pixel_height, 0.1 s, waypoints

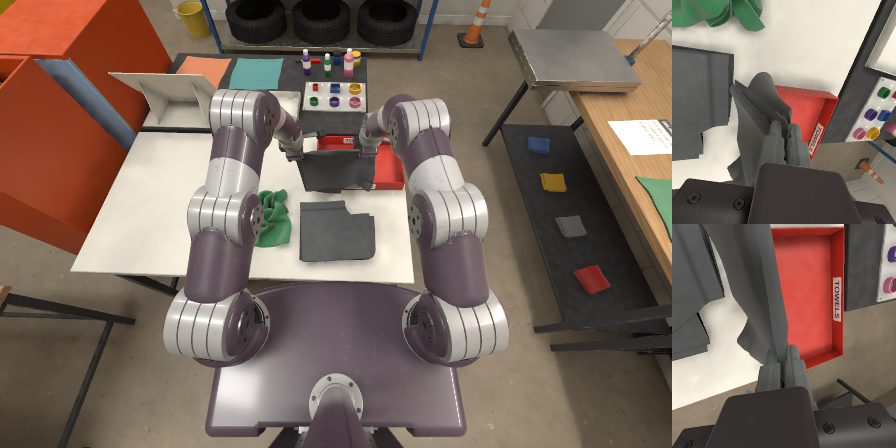R 94 722 647, -6 91 41, -4 -41 91, 8. L -127 720 635, 1 91 41, -6 -41 91, 7. Base. Head 0 63. Camera 1018, 0 89 45, 100 0 0

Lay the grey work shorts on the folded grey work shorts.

R362151292507500502498 L298154294507501497497 B500500500 E503500
